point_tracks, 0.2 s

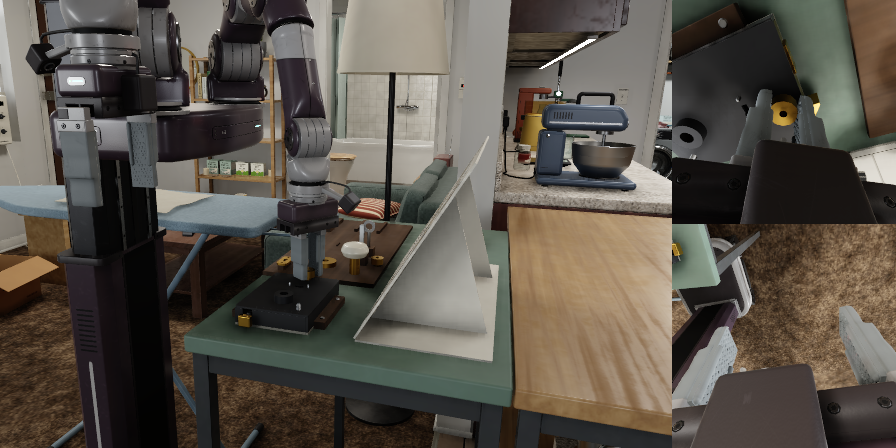R -235 -42 572, 0 97 26, -20 25 -95, 94. L -48 78 912, -2 97 25, 76 -15 63, 22. Base. Camera 352, 1 -97 -25
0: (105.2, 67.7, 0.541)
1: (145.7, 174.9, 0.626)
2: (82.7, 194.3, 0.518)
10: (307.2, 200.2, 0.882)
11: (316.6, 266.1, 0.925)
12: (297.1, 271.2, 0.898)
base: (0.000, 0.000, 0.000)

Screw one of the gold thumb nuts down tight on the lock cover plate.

0: (105.1, 67.7, 0.541)
1: (145.6, 175.0, 0.626)
2: (82.5, 194.4, 0.518)
10: (307.3, 199.7, 0.882)
11: (318.0, 264.6, 0.931)
12: (295.7, 271.9, 0.893)
